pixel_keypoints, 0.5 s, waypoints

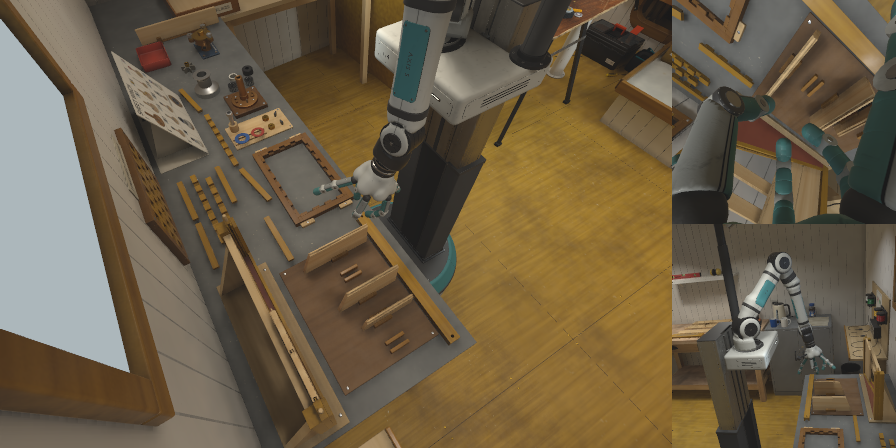R 63 -48 894, -27 51 82, 22 86 -46, 40, tips 0 -28 147, 113 -36 129, 17 23 146, -17 23 146, -112 -36 129. Base. Camera 993, -3 -54 -84

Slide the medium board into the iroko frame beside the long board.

R550443679527475644539500644t500500500i501500500m500500500r500500500l500500500 B500500500
